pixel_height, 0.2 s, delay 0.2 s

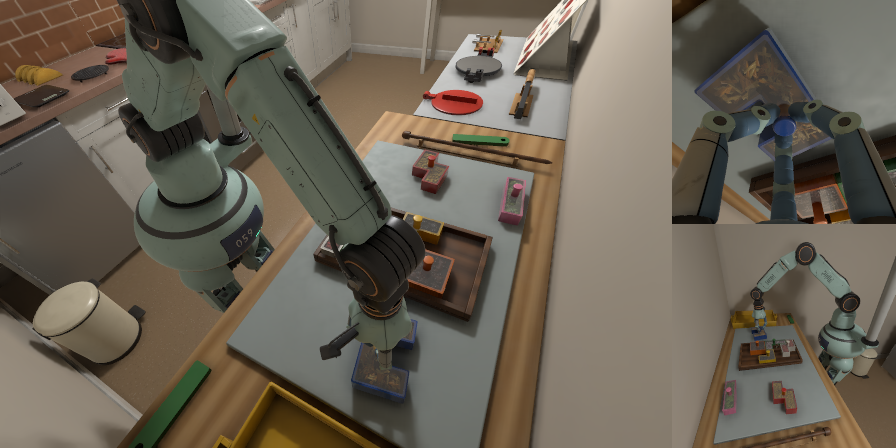R 21 541 212, -1 100 1, -12 -1 99, 11, tips 0 -13 146, 12 7 146, -12 7 146. Base. Camera 609, -7 74 67, 100 10 0

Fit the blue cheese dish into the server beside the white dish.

R377315123499514499489t500517490i476486483m524488484 B500500500
